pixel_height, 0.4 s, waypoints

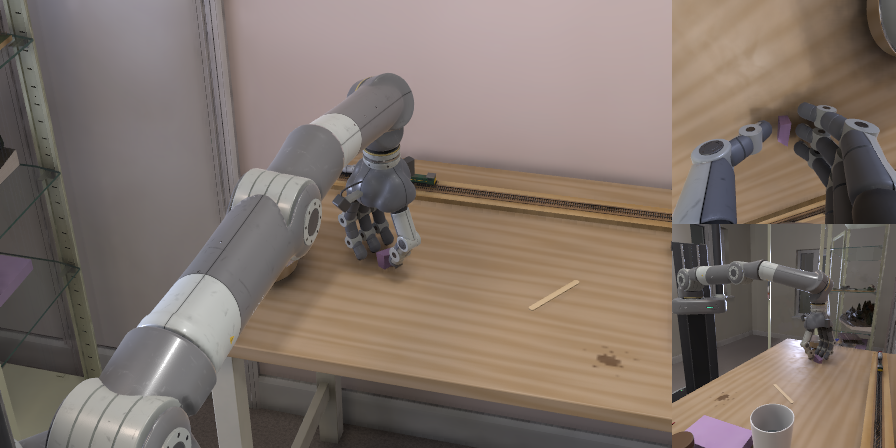R 42 1093 1537, 2 100 3, -64 -1 77, 32, tips 0 -29 176, 30 26 178, 0 26 178, -30 26 178. Camera 1131, -2 56 83, 100 4 0

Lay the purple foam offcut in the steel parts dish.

R384252026500500500495t500502500i500498500m500498500r500498500
